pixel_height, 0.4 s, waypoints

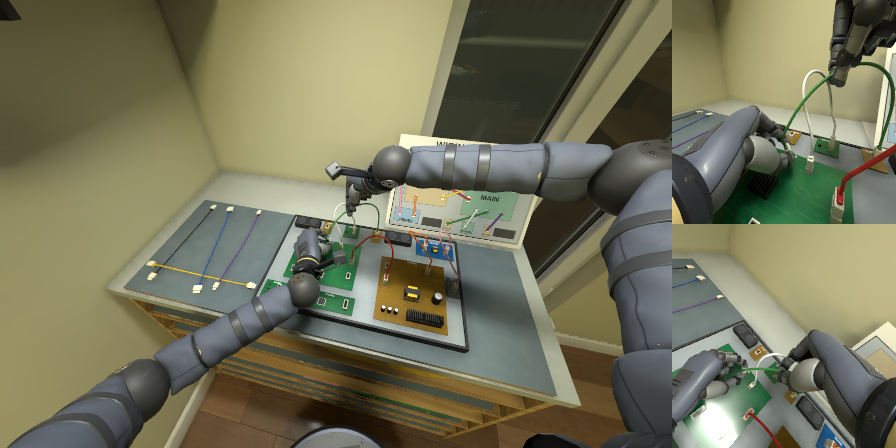R 35 441 483, -17 99 -4, -18 0 98, 0, tips 15 42 125, 17 51 125, 7 45 63, -10 43 56, -22 42 51. L -26 557 482, 43 65 63, 49 42 -77, 1, tips 15 -34 124, 16 -57 126, 6 -44 71, -10 -40 63, -21 -39 57. Base. Camera 626, 0 71 70, 100 0 0

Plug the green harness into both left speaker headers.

R349209185t501514495i502488495m500499500r500500500l500500500 L326238072500500500499t500493498i501506498m500500496r500499497l500499498 B500500500
